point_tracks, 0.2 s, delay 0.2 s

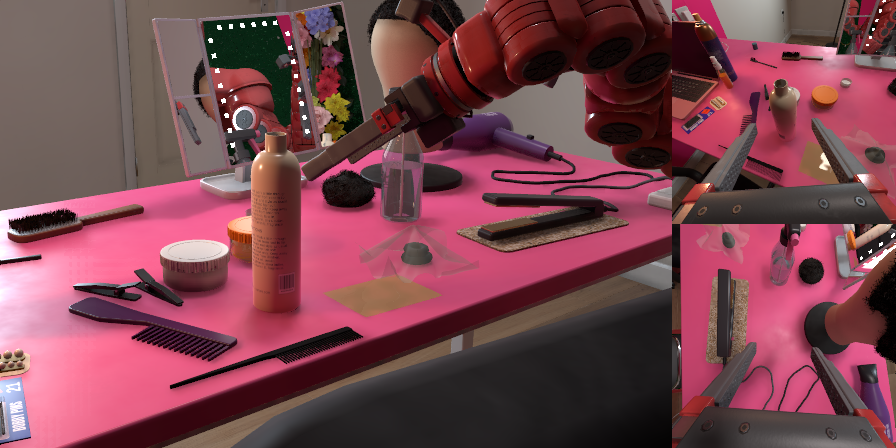R 319 -247 1290, -43 88 18, -48 -40 78, 80. L 1 -66 817, -72 44 54, 47 -25 84, 80. Camera 1111, 2 -95 -30
0: (566.2, 2.6, 1.268)
1: (551.8, 79.2, 1.251)
2: (510.5, 64.0, 1.329)
10: (427.4, 97.8, 0.752)
11: (357.8, 150.1, 0.859)
12: (312.1, 168.0, 0.774)

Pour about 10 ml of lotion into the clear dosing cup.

0: (566.3, 2.6, 1.268)
1: (551.8, 79.2, 1.251)
2: (510.5, 64.0, 1.329)
10: (428.2, 95.8, 0.751)
11: (359.4, 148.9, 0.858)
12: (313.4, 167.2, 0.774)
